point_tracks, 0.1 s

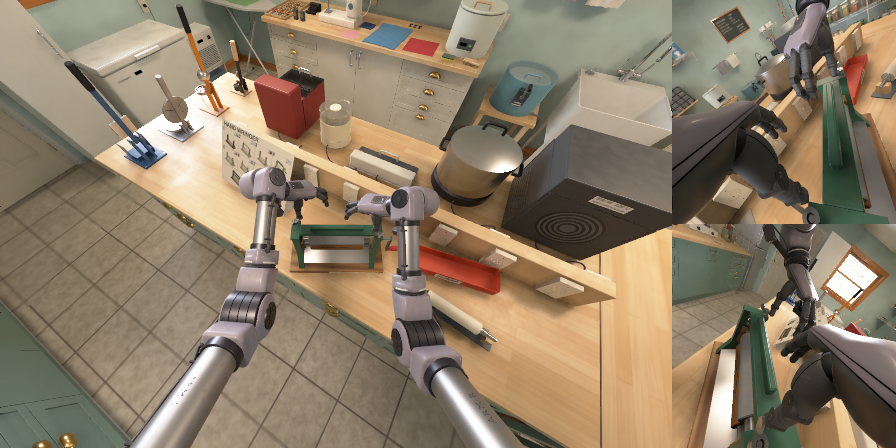R 83 -4 738, -18 48 86, -85 -51 11, 82, tips 12 0 124, 25 97 125, 5 97 126, -11 40 66, -27 37 60. L -80 -50 767, 17 49 85, -86 50 -12, 83, tips 16 1 125, 25 -97 125, 5 -97 125, -11 -40 66, -27 -37 60. Base. Head 0 60. Camera 902, 0 -50 -87
0: (371.9, 201.1, 0.635)
1: (373.8, 229.9, 0.732)
2: (347.0, 213.9, 0.744)
3: (0.012, 0.000, 0.124)
4: (0.025, 0.097, 0.125)
5: (0.005, 0.097, 0.126)
6: (-0.011, 0.040, 0.066)
7: (-0.027, 0.037, 0.060)
10: (301.0, 186.1, 0.664)
11: (298.4, 215.9, 0.761)
12: (324.5, 200.9, 0.773)
13: (0.016, 0.001, 0.125)
14: (0.025, -0.097, 0.125)
15: (0.005, -0.097, 0.125)
16: (-0.011, -0.040, 0.066)
17: (-0.027, -0.037, 0.060)
base: (0.000, 0.000, 0.000)
head: (0.000, 1.048)

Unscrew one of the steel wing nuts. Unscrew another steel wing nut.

0: (371.9, 204.8, 0.629)
1: (373.6, 233.2, 0.726)
2: (346.9, 217.2, 0.738)
3: (0.017, 0.000, 0.125)
5: (0.005, 0.097, 0.125)
6: (-0.011, 0.040, 0.067)
7: (-0.027, 0.037, 0.059)
10: (297.6, 184.4, 0.667)
11: (295.3, 214.3, 0.764)
12: (321.7, 199.2, 0.776)
13: (0.015, 0.003, 0.124)
14: (0.025, -0.097, 0.126)
17: (-0.027, -0.037, 0.059)
